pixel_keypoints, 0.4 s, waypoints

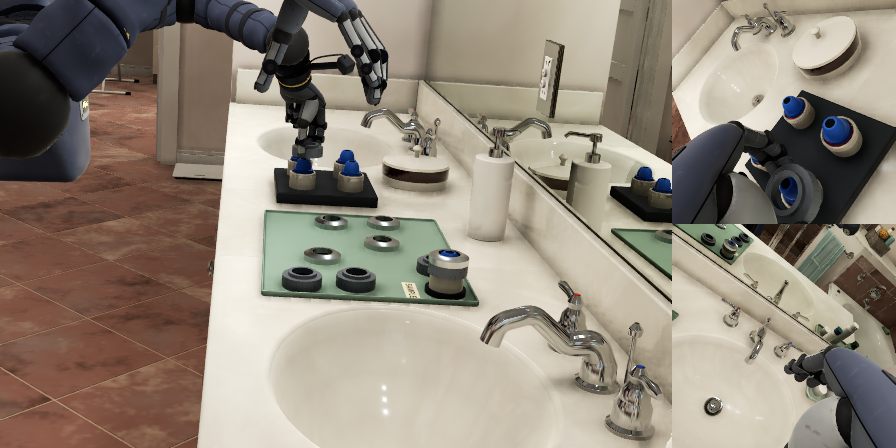R -19 -147 1026, -8 95 29, 100 8 2, 96, tips 15 -12 123, 21 106 124, 4 106 125, -13 107 122, -28 104 102. L -52 -145 1780, -8 95 29, -30 25 -92, 50, tips 14 -13 124, 24 -78 125, 6 -78 125, -10 -42 56, -22 -42 51. Base. Camera 497, 8 -95 -29

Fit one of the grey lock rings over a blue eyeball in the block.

R490131500 L471274552468371556464362547t501482497i499508499m501510498r500500500l501500500 B500500500
